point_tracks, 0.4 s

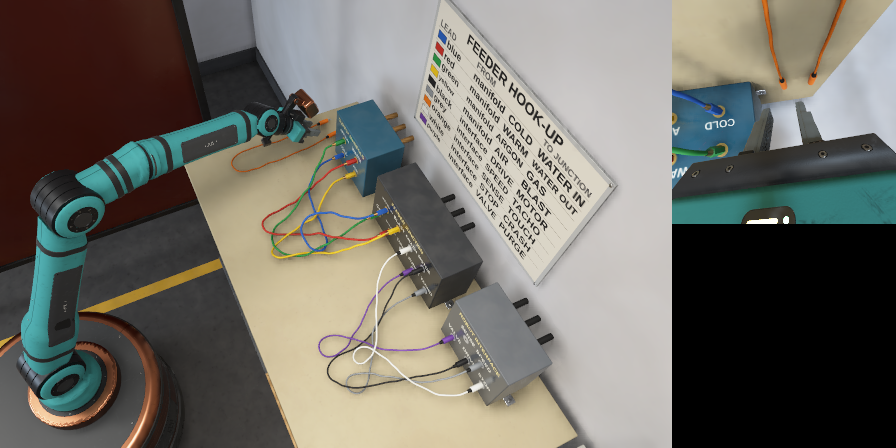R -74 -296 1674, 60 -3 80, -59 -69 42, 32. Camera 1352, 3 -53 -85
0: (284.9, 123.0, 1.578)
1: (316.0, 132.8, 1.663)
2: (306.4, 122.3, 1.685)

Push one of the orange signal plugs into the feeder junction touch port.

0: (295.8, 122.6, 1.610)
1: (325.2, 131.5, 1.696)
2: (316.7, 122.5, 1.715)
